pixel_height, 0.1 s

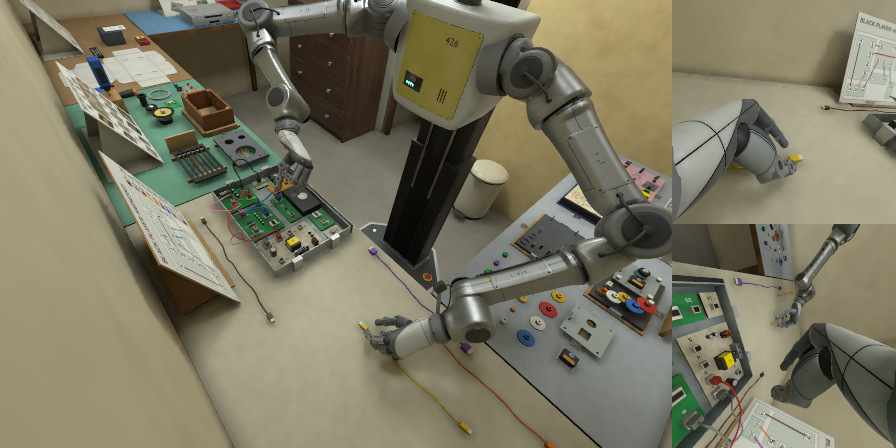R -94 561 623, -39 74 -55, 81 0 -58, 15, tips 15 28 135, 16 73 136, 7 47 80, -11 43 71. L 149 729 317, -49 71 50, 71 0 70, 12, tips 15 -31 134, 16 -70 136, 7 -47 80, -11 -44 71. Base. Camera 760, 5 74 67, 100 -7 0

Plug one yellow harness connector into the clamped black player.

R285189199500500500499t500500500i500499500m500500500r500500499 L369326021499499500500t500500500i500500500r500500500 B500500500
